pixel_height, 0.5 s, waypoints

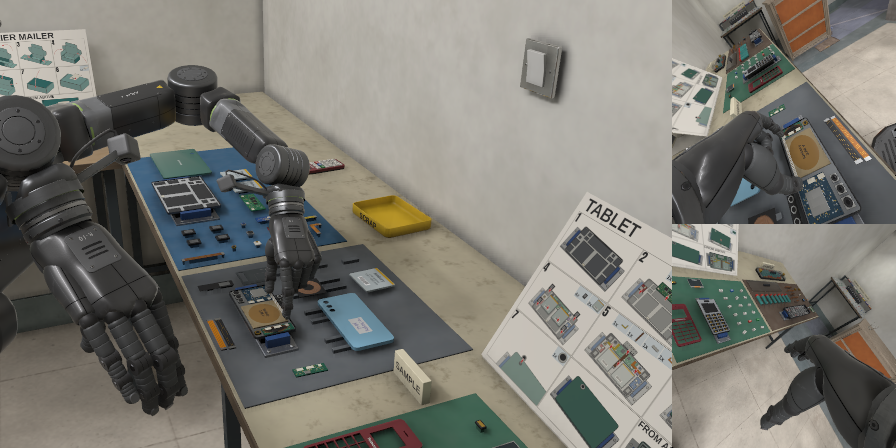R -184 393 537, 0 100 0, 82 0 -58, 96, tips 15 -12 123, 21 106 124, 4 106 125, -13 107 122, -28 104 102. L -84 599 1006, -16 99 -7, -40 0 92, 47, tips 15 -5 125, 15 -90 126, 7 -44 64, -9 -41 58, -21 -40 52. Base. Camera 647, 1 42 91, 100 -2 0

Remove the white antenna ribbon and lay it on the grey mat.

R129363253500500500500 L277292057500500500485t501482499i501519500m500499498r499499499l500499499 B500500500
